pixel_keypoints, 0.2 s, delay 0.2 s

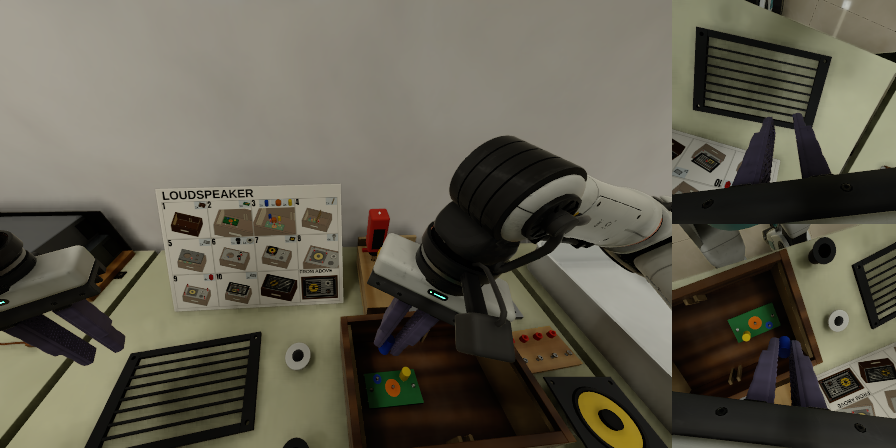R 78 170 327, -19 76 63, -89 -40 21, 14. L -350 184 333, 0 77 63, -86 32 -39, 24. Base. Camera 1305, 0 -77 -63

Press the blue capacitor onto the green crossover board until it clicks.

R562669635550708638538700631 L197616500 B500500500
